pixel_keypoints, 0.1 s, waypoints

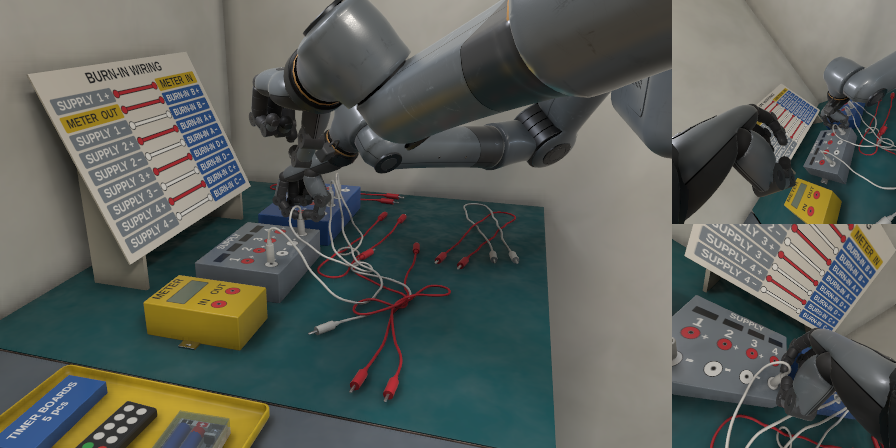R -59 -6 1022, -3 93 37, -80 -24 55, 0, tips 16 36 104, 25 55 106, 6 44 68, -13 41 61. L -56 -88 699, -20 70 69, 42 69 -58, 7, tips 17 -30 108, 25 -63 109, 6 -44 75, -13 -40 66. Base. Camera 424, 0 -94 -35

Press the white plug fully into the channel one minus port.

R465411509469512509461508509t502509499i499494498m500500499r500500499 L469253501457401498448377502t500500500i500499500m500500500r500500500 B500500500
